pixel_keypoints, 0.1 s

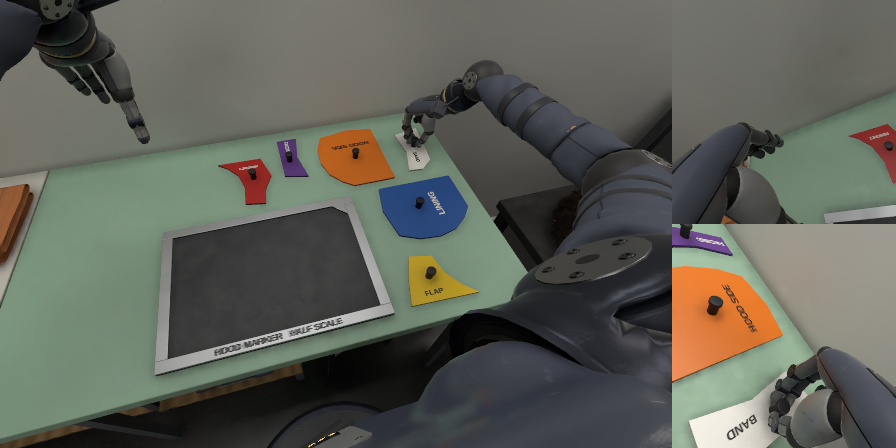R 198 -211 820, 0 59 81, -67 -60 44, 9, tips 15 34 124, 24 57 126, 6 58 125, -10 40 66, -21 39 59. L -291 -160 468, 0 59 81, 53 68 -50, 96, tips 15 12 123, 21 -106 124, 4 -106 125, -13 -107 122, -28 -104 102. Camera 562, 0 -59 -81

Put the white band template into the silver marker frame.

R588309500581376502574370497t501510497i499497499m500495498r500500497l501500498 L244195500
